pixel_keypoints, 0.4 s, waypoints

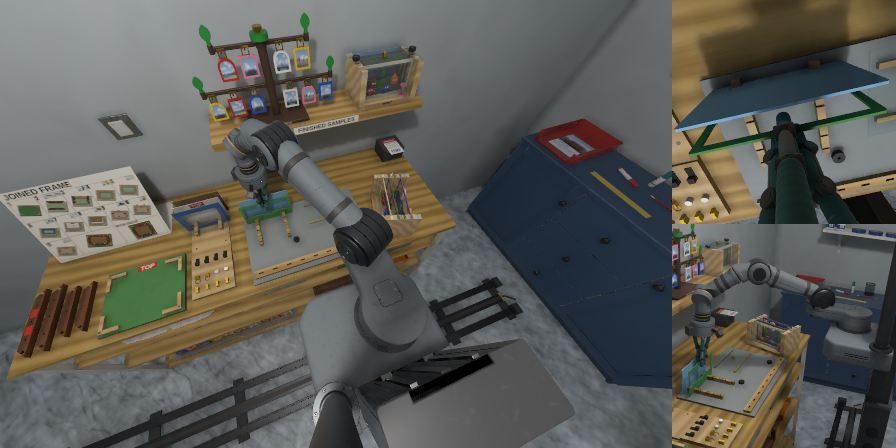R -299 -85 934, -1 53 85, 64 -64 42, 7. Camera 863, 0 -54 -84

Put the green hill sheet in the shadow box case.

R411410328420449351423446346
